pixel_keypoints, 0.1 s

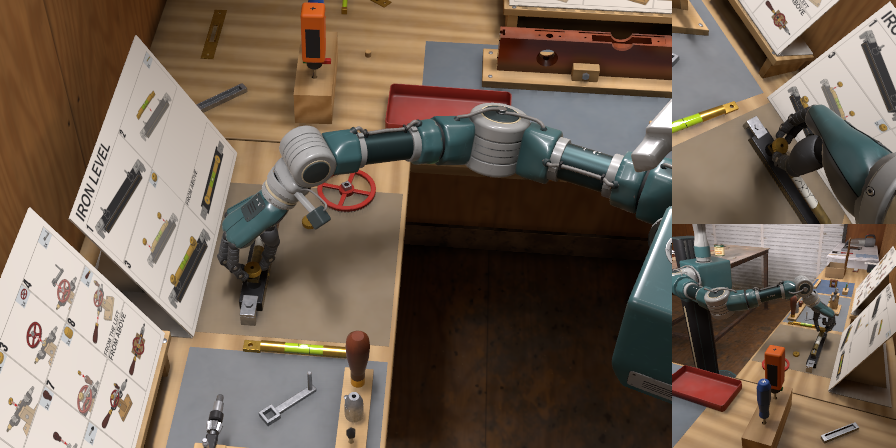R -132 68 1792, 2 67 74, -94 27 -22, 19, tips 15 31 124, 24 65 125, 6 65 125, -10 40 61, -21 40 55. Base. Camera 1426, -1 -68 -74

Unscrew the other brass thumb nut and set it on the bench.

R412486500423558500410568500t500505499i499497499m500497499r500501500l500500499 B500500500
